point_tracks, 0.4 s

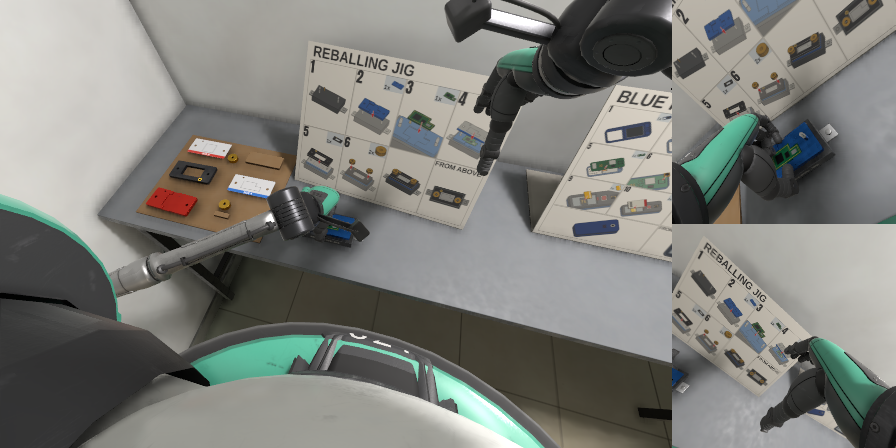R 201 -122 381, 1 50 86, 25 -84 48, 96, tips 15 -12 123, 21 106 124, 4 106 125, -13 107 122, -28 104 102. L -19 0 627, 0 50 87, -32 82 -47, 21, tips 17 -22 107, 17 -72 108, 7 -43 73, -10 -41 62, -21 -38 57. Base. Camera 567, -1 -50 -87
0: (538.4, 37.3, 0.277)
1: (483.9, 164.1, 0.353)
2: (483.6, 105.2, 0.409)
3: (0.015, -0.012, 0.123)
4: (0.021, 0.106, 0.124)
5: (0.004, 0.106, 0.125)
6: (-0.013, 0.107, 0.122)
7: (-0.028, 0.104, 0.102)
10: (324.9, 190.8, 0.523)
11: (323.4, 230.5, 0.618)
12: (329.6, 215.4, 0.637)
13: (0.017, -0.022, 0.107)
14: (0.017, -0.072, 0.108)
15: (0.007, -0.043, 0.073)
16: (-0.010, -0.041, 0.062)
17: (-0.021, -0.038, 0.057)
base: (0.000, 0.000, 0.000)

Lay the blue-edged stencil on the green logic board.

0: (538.3, 37.3, 0.277)
1: (483.8, 164.1, 0.353)
2: (483.5, 105.2, 0.409)
10: (324.1, 180.9, 0.497)
11: (322.7, 223.9, 0.591)
12: (329.1, 208.3, 0.611)
14: (0.017, -0.072, 0.107)
15: (0.007, -0.043, 0.074)
16: (-0.010, -0.041, 0.065)
17: (-0.021, -0.038, 0.058)
